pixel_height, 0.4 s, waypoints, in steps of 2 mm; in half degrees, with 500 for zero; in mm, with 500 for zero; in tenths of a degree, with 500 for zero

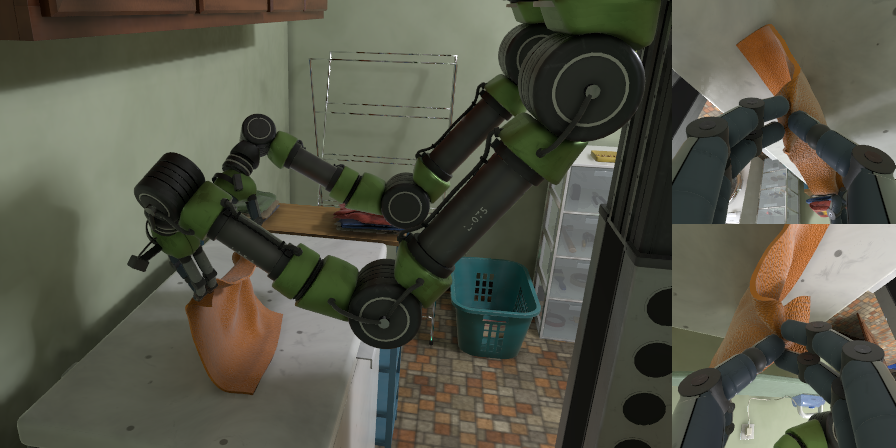R -178 450 1056, 22 85 -48, 91 0 42, 0, tips 0 -8 145, 12 6 146, -12 -1 144. L -223 450 859, 24 94 24, -71 1 70, 0, tips 0 12 145, 12 -5 146, -12 -6 147. Base. Camera 1496, 1 36 93, 100 -2 0

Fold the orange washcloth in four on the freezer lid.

R237252511500497501500t500514493i500487495m500493496 L194295515500500500499t500484492i500513494m500515493 B500500500
